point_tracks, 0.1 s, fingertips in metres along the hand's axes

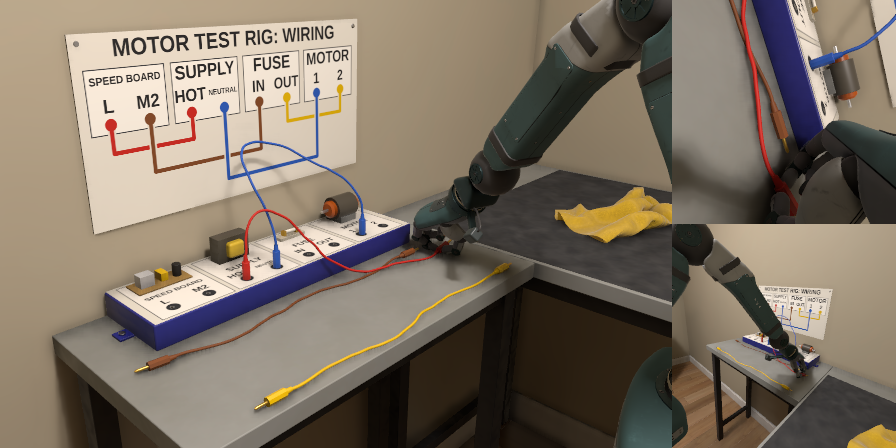R 193 52 1172, 24 70 67, -83 -20 51, 0, tips 18 35 105, 19 56 106, 6 43 67. Base. Camera 459, 0 -94 -35
0: (430.7, 203.8, 1.092)
1: (445.2, 252.3, 1.167)
2: (435.1, 249.9, 1.177)
3 thumb: (0.018, 0.035, 0.105)
4 index: (0.019, 0.056, 0.106)
5 middle: (0.006, 0.043, 0.067)
base: (0.000, 0.000, 0.000)

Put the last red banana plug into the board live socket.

0: (431.0, 205.0, 1.093)
1: (445.6, 253.4, 1.168)
2: (435.6, 251.1, 1.178)
3 thumb: (0.019, 0.043, 0.101)
4 index: (0.021, 0.046, 0.101)
5 middle: (0.006, 0.043, 0.064)
